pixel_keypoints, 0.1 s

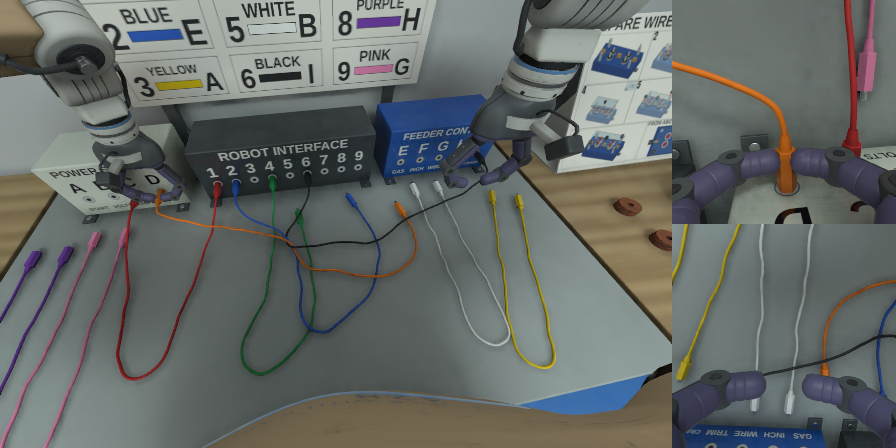R 211 -60 396, 0 60 80, -98 15 -11, 22, tips 0 -20 130, 0 19 130. L -346 -46 503, -10 61 78, -98 8 -19, 5, tips 0 12 130, 0 -10 131. Base. Camera 416, 0 -60 -80

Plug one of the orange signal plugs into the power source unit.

R645346586625442567600449564t500500500i500500500 L293388500320464502331462500t500501501i500500500 B500500500
